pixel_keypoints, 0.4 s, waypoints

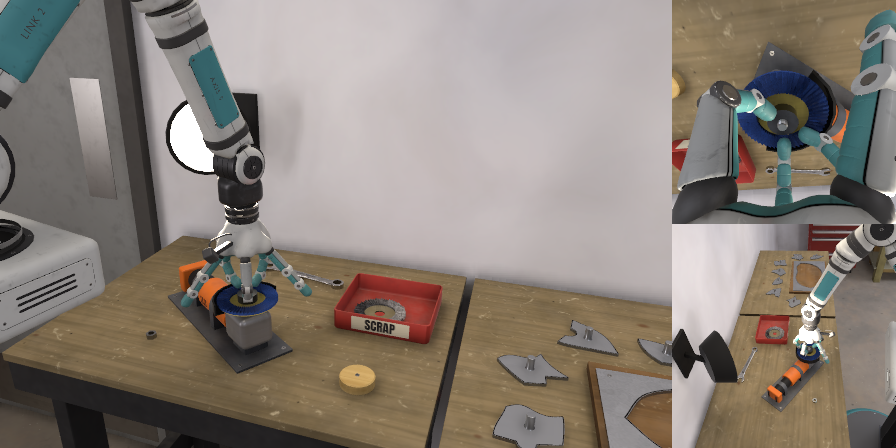R -168 129 1027, 0 93 37, -19 -36 91, 37, tips 0 -27 131, 108 -35 133, 15 21 131, -15 21 131, -109 -35 133. Base. Camera 1480, 0 -93 -37

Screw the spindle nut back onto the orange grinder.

R379489497390585504378571490t500502501i504499496m499499501r501499501l496499497 B500500500
